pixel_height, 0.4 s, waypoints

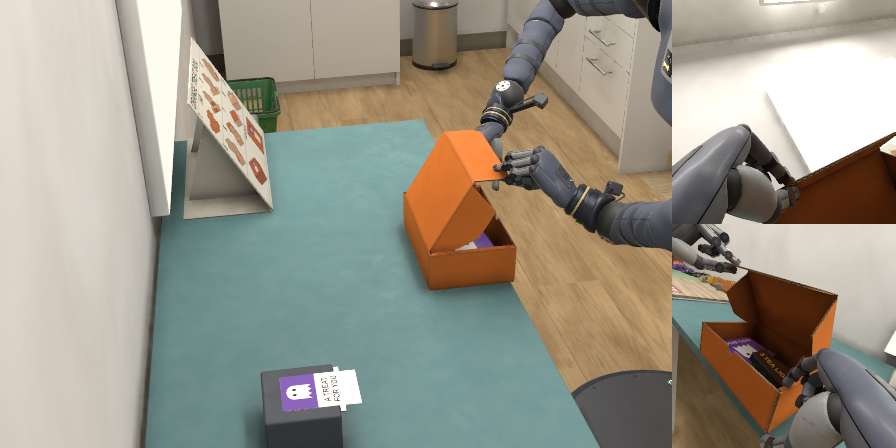R 271 878 1676, -2 83 -55, -73 -39 -56, 39, tips 15 10 125, 15 85 125, 6 43 74, -10 40 66, -21 39 60. L 263 738 1454, -86 25 45, 23 97 -11, 0, tips 16 -36 124, 17 -50 125, 6 -43 69, -10 -40 62, -21 -40 56. Base. Camera 952, -2 50 87, 100 4 0

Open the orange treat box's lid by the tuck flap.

R483184069501500499497t500500500i499494500m500500500r500500500l500500500 L487161233495500491500t501487496i501505497m500500496r500500497l500500498 B500500500
